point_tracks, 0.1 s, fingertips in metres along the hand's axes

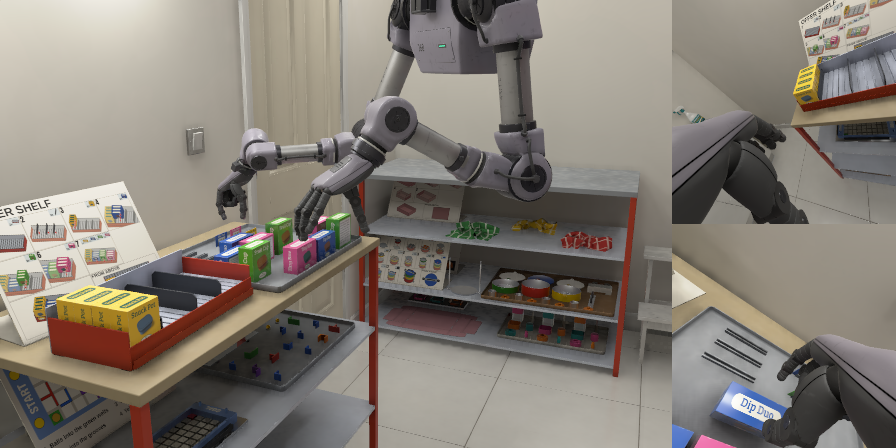R -295 -27 1833, 11 97 20, -83 -2 56, 31, tips 15 15 124, 23 79 126, 5 44 74, -11 40 66, -27 38 60. L -5 9 1141, 1 97 25, 97 -7 23, 96, tips 15 12 123, 26 -105 124, 5 -106 125, -16 -106 122, -40 -102 103. Base. Camera 558, -1 -97 -25
0: (227.0, 172.4, 1.808)
1: (239.7, 213.6, 1.818)
2: (226.5, 213.4, 1.847)
3 thumb: (0.015, 0.015, 0.124)
4 index: (0.023, 0.079, 0.126)
5 middle: (0.005, 0.044, 0.074)
6 ring: (-0.011, 0.040, 0.066)
7 little: (-0.027, 0.038, 0.060)
10: (331.2, 161.9, 1.112)
11: (363.2, 225.8, 1.155)
12: (300.5, 230.6, 1.128)
13 thumb: (0.015, 0.012, 0.123)
14 index: (0.026, -0.105, 0.124)
15 middle: (0.005, -0.106, 0.125)
16 ring: (-0.016, -0.106, 0.122)
17 little: (-0.040, -0.102, 0.103)
base: (0.000, 0.000, 0.000)

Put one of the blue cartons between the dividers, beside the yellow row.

0: (227.3, 174.2, 1.809)
1: (239.9, 215.4, 1.819)
2: (226.7, 215.1, 1.848)
3 thumb: (0.015, 0.014, 0.124)
4 index: (0.023, 0.078, 0.126)
6 ring: (-0.012, 0.040, 0.066)
10: (331.1, 161.9, 1.112)
11: (363.2, 225.8, 1.154)
12: (300.5, 230.6, 1.128)
